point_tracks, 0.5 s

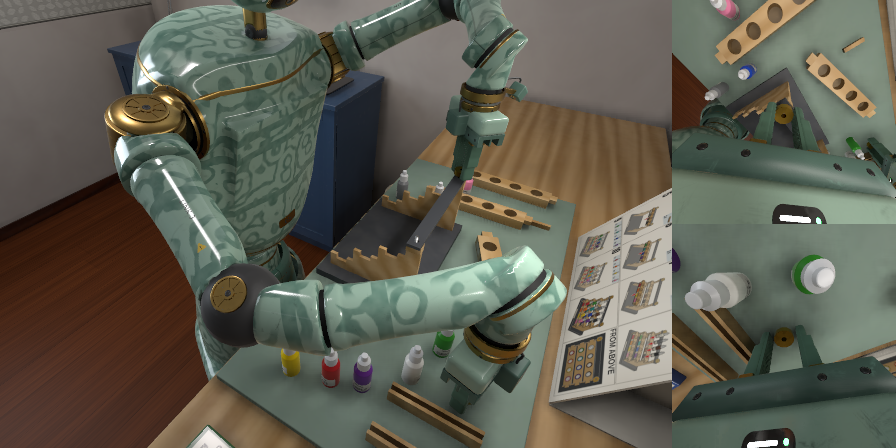R 180 230 521, -1 78 62, 73 -42 54, 33. L 235 -102 707, -2 78 62, 24 61 -76, 23. Base. Camera 1347, 2 -78 -63
0: (490.0, 339.3, 0.446)
1: (455.7, 404.5, 0.506)
2: (476.8, 378.9, 0.535)
10: (478.0, 105.1, 0.633)
11: (467.4, 174.1, 0.691)
12: (456.0, 162.4, 0.724)
base: (0.000, 0.000, 0.000)

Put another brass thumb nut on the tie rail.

0: (492.1, 329.6, 0.438)
1: (460.7, 392.4, 0.503)
2: (474.3, 374.9, 0.523)
10: (478.0, 105.4, 0.633)
11: (466.3, 173.3, 0.694)
12: (457.0, 163.6, 0.721)
